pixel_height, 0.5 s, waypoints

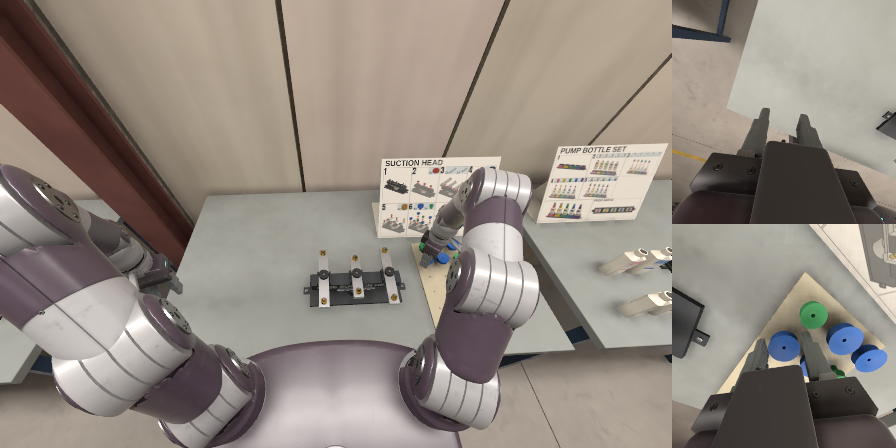R 324 747 445, 0 100 -1, 64 1 77, 49. L -430 594 258, 0 100 -1, 94 0 34, 40. Base. Camera 784, 0 78 63, 100 0 0

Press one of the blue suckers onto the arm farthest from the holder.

R426258031500500500484 L167290189499501500500 B500500500
